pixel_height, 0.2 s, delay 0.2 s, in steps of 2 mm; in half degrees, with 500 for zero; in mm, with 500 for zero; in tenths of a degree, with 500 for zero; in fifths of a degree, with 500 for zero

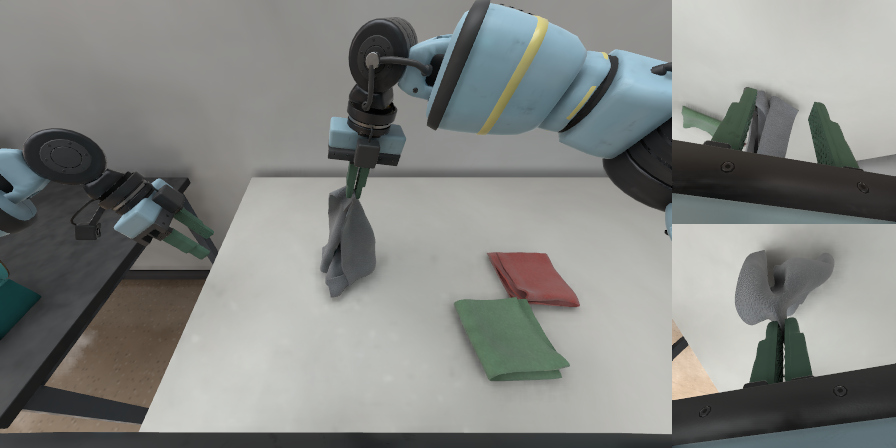R 33 263 344, -12 99 1, 99 12 0, 4. L -256 341 285, 49 87 2, -28 14 95, 50. Base. Head 0 46. Camera 1319, 0 72 70, 100 0 0

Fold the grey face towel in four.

R362173547507470505499 L210238493504505484500 B500500500 E500500
